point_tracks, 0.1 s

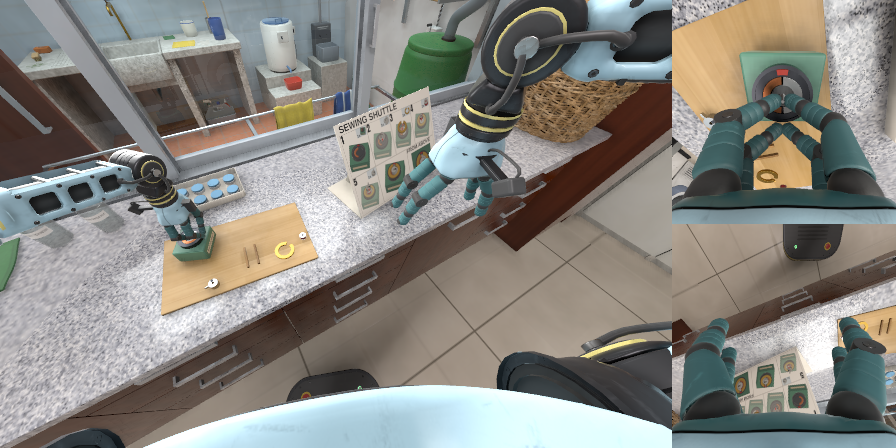R 170 -31 371, 0 61 79, -99 11 -9, 112, tips 19 -66 131, 19 66 131, -19 66 131, -19 -66 131. L -394 25 623, 0 61 79, -12 -79 61, 1, tips 19 7 132, 19 -10 131, -19 -8 131, -19 5 131. Base. Camera 591, 0 -61 -79
0: (473.3, 138.5, 0.276)
1: (475.0, 200.2, 0.377)
2: (399.4, 208.4, 0.365)
3: (0.019, -0.066, 0.131)
4: (0.019, 0.066, 0.131)
5: (-0.019, 0.066, 0.131)
6: (-0.019, -0.066, 0.131)
10: (168.0, 202.3, 0.528)
11: (194.5, 228.8, 0.629)
12: (192.5, 234.9, 0.617)
13: (0.019, 0.007, 0.132)
14: (0.019, -0.010, 0.131)
15: (-0.019, -0.008, 0.131)
16: (-0.019, 0.005, 0.131)
base: (0.000, 0.000, 0.000)

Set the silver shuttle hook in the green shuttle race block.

0: (473.7, 138.5, 0.276)
1: (475.1, 200.3, 0.377)
2: (399.5, 208.4, 0.365)
10: (168.0, 202.3, 0.528)
11: (194.5, 229.0, 0.629)
12: (192.6, 234.8, 0.617)
13: (0.019, 0.006, 0.131)
14: (0.019, -0.009, 0.130)
15: (-0.019, -0.007, 0.130)
16: (-0.019, 0.003, 0.131)
